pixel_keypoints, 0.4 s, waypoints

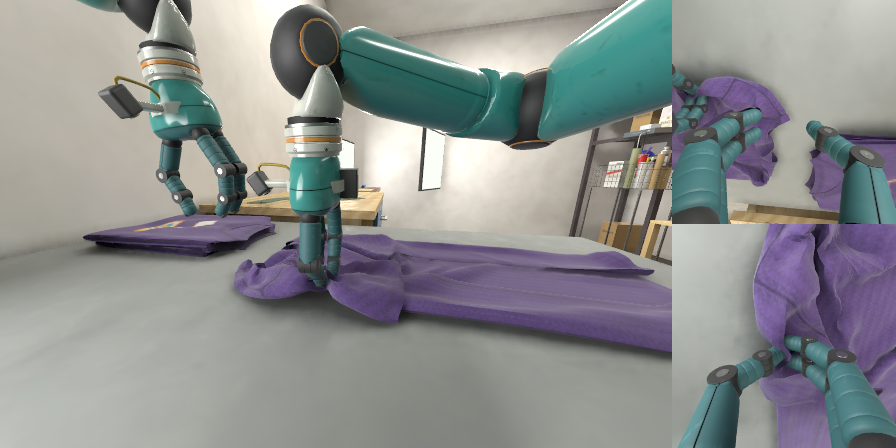R -18 65 289, 3 94 33, 18 -33 93, 0, tips 0 -7 142, 12 6 144, -12 7 145. L -180 -28 314, 9 95 28, -96 1 28, 49, tips 0 34 146, 12 -33 147, -12 -33 147. Base. Head -26 12. Camera 162, 0 -98 -21

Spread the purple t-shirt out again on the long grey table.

R479452494482598492487584492t500520488i500484492m500482491 L347329500351470502393468498t500500500i500500500m500500500 B500500500
